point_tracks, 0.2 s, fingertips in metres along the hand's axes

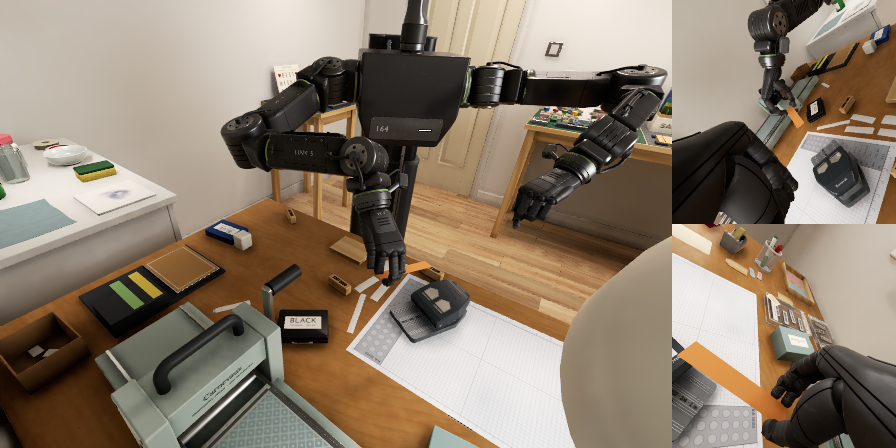R 86 86 564, -4 85 53, 34 51 -79, 19, tips 13 23 105, 20 54 105, 6 55 105, -8 34 54, -18 33 49. L 349 0 610, -22 87 44, 88 -2 47, 0, tips 18 -37 68, 14 -40 105, 5 -37 63, -9 -34 56, -19 -32 50. Base. Camera 520, 4 -85 -53
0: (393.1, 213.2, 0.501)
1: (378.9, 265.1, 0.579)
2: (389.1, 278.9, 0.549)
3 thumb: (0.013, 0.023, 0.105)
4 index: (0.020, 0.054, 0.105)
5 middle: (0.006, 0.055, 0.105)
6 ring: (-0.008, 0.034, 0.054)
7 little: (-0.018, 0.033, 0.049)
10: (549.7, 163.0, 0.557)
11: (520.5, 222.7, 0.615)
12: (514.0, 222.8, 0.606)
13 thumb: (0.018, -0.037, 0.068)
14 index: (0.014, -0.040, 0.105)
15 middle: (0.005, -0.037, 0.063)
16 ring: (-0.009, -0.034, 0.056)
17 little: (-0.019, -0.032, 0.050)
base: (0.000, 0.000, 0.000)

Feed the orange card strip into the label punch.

0: (392.2, 229.5, 0.508)
1: (379.7, 281.4, 0.580)
2: (385.9, 290.3, 0.561)
3 thumb: (0.013, 0.026, 0.105)
4 index: (0.020, 0.054, 0.106)
5 middle: (0.005, 0.054, 0.106)
10: (549.8, 163.1, 0.557)
11: (520.6, 222.8, 0.615)
12: (514.1, 223.0, 0.606)
16 ring: (-0.009, -0.034, 0.055)
17 little: (-0.019, -0.032, 0.051)
